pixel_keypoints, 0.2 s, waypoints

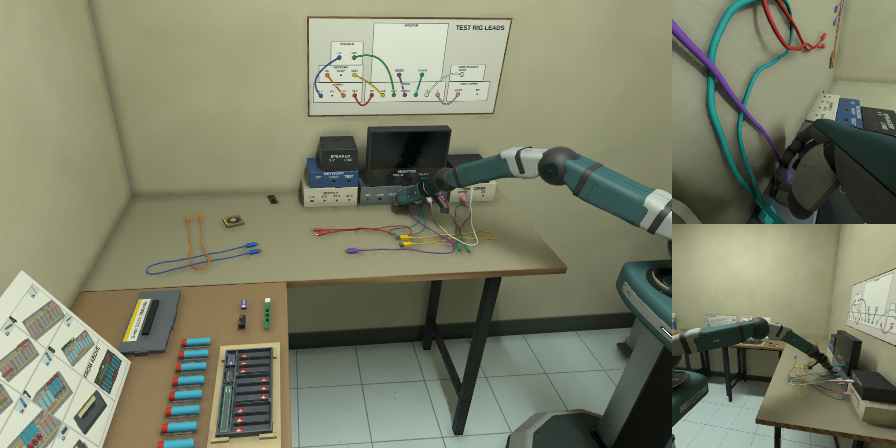R 249 -72 1687, 8 19 98, -99 10 6, 0, tips 18 36 106, 19 57 107, 6 43 74. Base. Camera 1633, 2 -86 -51

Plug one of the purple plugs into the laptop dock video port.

R571454505574466505565467505t500500500i500500501m500500500 B500500500
